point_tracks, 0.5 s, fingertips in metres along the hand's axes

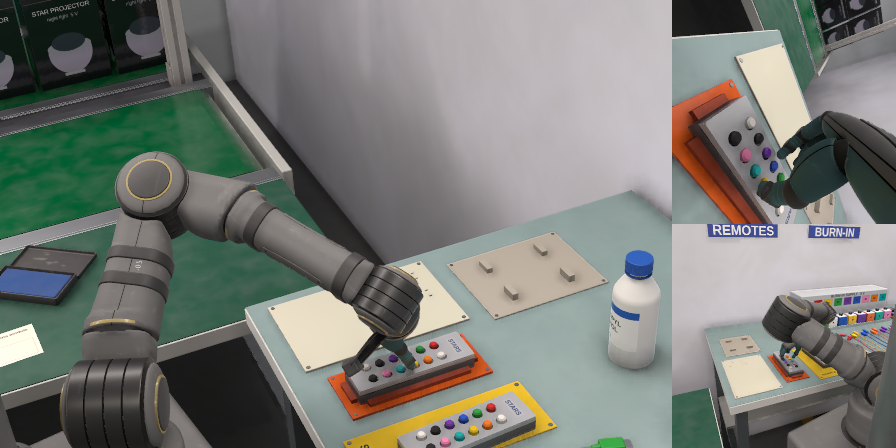R 87 168 1423, 42 67 61, -38 -48 79, 19, tips 13 17 104, 13 60 105, 5 37 62. Base. Camera 965, -8 -83 -55
0: (364.4, 293.5, 1.350)
1: (407.6, 359.9, 1.408)
2: (395.1, 343.0, 1.439)
3 thumb: (0.013, 0.017, 0.104)
4 index: (0.013, 0.060, 0.105)
5 middle: (0.005, 0.037, 0.062)
base: (0.000, 0.000, 0.000)

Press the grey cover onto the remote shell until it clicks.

0: (365.0, 299.3, 1.355)
1: (408.2, 365.3, 1.413)
2: (395.6, 348.3, 1.444)
3 thumb: (0.013, 0.018, 0.104)
4 index: (0.013, 0.062, 0.105)
